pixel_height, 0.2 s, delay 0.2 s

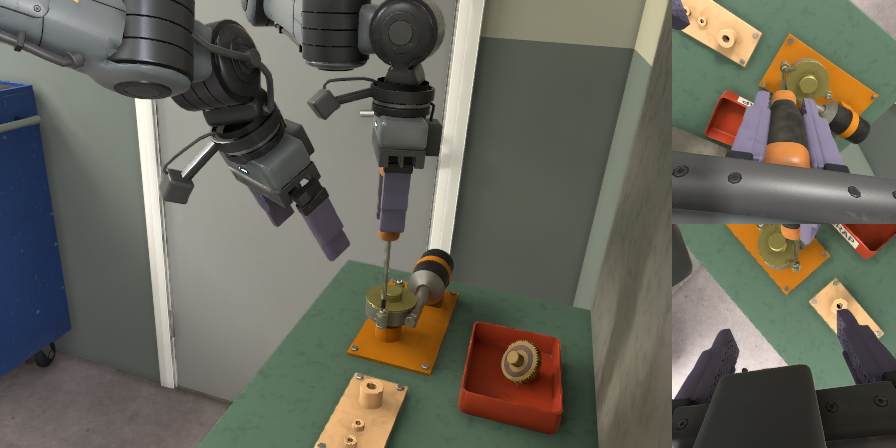R -21 259 589, 40 86 32, 62 0 -79, 94. L 76 260 636, -1 100 0, -2 0 100, 28. Base. Camera 461, 2 40 92, 100 -5 0

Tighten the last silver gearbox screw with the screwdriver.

R305226202 L389220193500504500472
